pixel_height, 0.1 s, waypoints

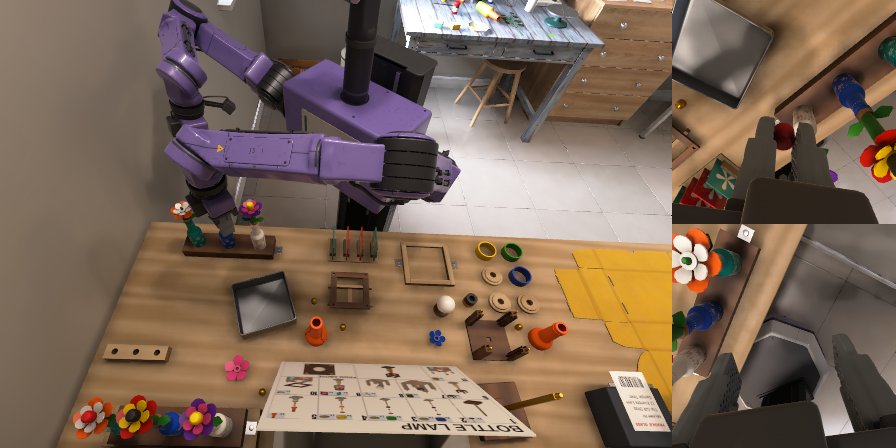R -316 582 605, -13 99 -9, -57 0 82, 70. L -209 590 406, 0 100 -1, -60 1 80, 16. Base. Camera 833, 4 81 58, 100 -5 0

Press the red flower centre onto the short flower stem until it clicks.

R196156251500501501500 L224225243500500500484 B512500458
